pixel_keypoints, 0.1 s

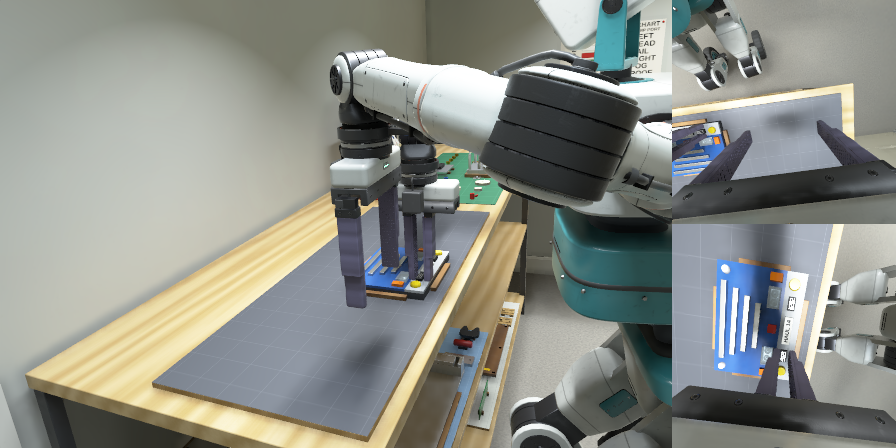R 151 86 902, 8 95 30, 91 6 -42, 16. L 52 70 682, 8 95 30, -41 31 -86, 120. Base. Camera 408, -8 -95 -31

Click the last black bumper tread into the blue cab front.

R581468498571563501596567496 L532448500 B500500500
